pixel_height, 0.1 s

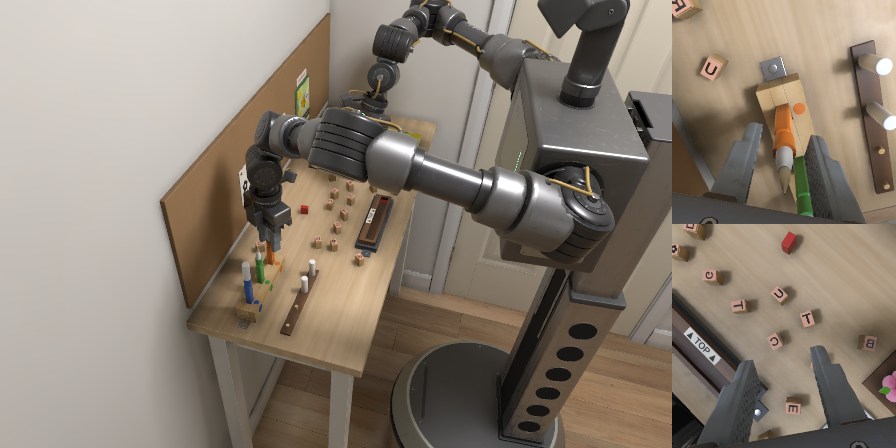R 75 770 1157, -29 93 -24, -64 0 77, 40. L -127 819 859, 0 100 0, 69 0 -73, 34. Base. Camera 923, 2 66 75, 100 -3 0

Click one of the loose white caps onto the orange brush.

R355151154 L268237112500500500500 B500500500
